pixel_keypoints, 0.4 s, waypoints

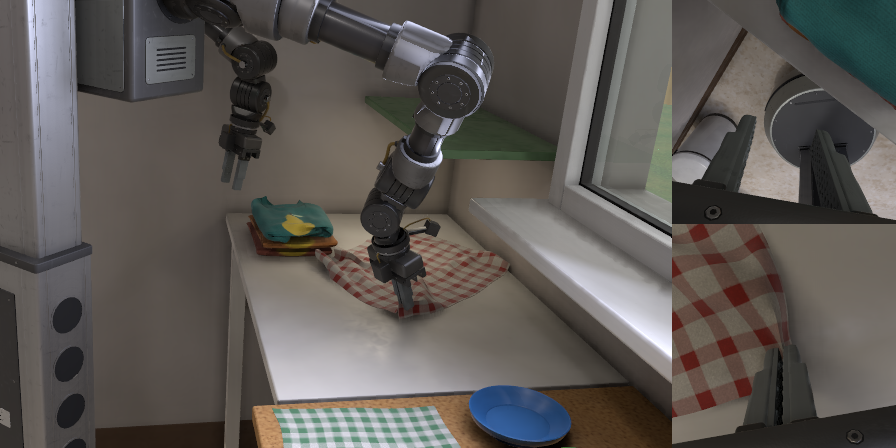R 134 149 1486, 24 83 51, 56 31 -77, 2. L -242 -100 1802, -24 93 27, 58 37 -73, 44. Base. Camera 1386, 8 -94 -32

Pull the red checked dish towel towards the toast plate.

R569577417581660413585666414 L406360500 B500500500
